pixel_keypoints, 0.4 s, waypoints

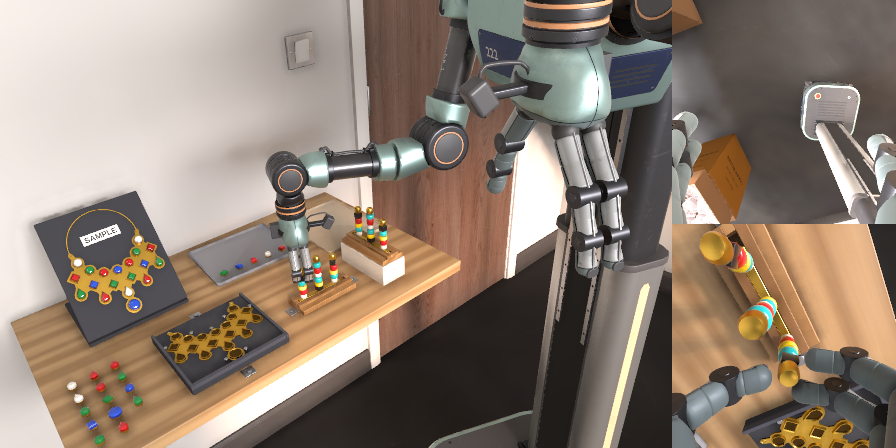R -76 107 1165, 8 86 50, 24 47 -85, 17, tips 0 -17 130, 12 22 131, -12 12 129. L 180 -10 485, 8 87 49, -29 -45 84, 126, tips 0 75 145, 12 -74 147, -12 -74 147. Base. Camera 739, -8 -87 -49

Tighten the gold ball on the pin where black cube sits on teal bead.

R456502498459567500467582497t500499500i500495500m500505502 L720277500659433500761543500 B500500500
